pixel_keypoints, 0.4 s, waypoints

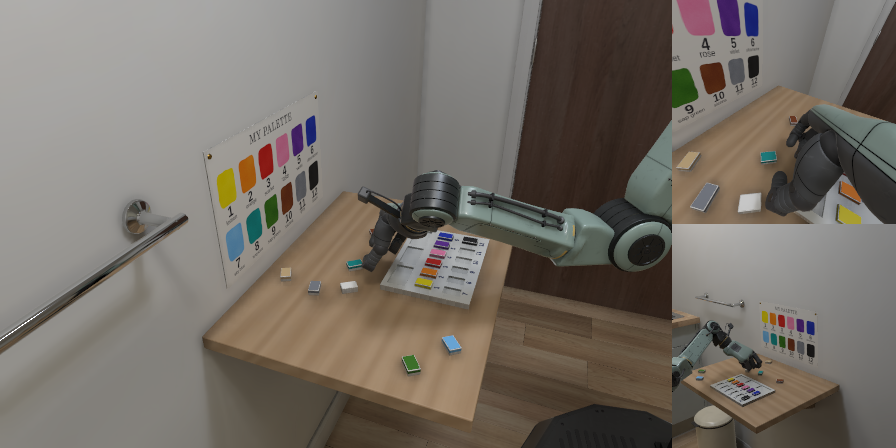R 67 62 972, -42 74 53, 23 -48 85, 29, tips 22 23 129, 22 89 130, 8 53 90, -14 49 79. Base. Camera 1375, -3 -87 -48

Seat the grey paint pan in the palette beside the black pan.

R510504474481586466485561474t500500500i499500500m500500500r500500500 B500500500
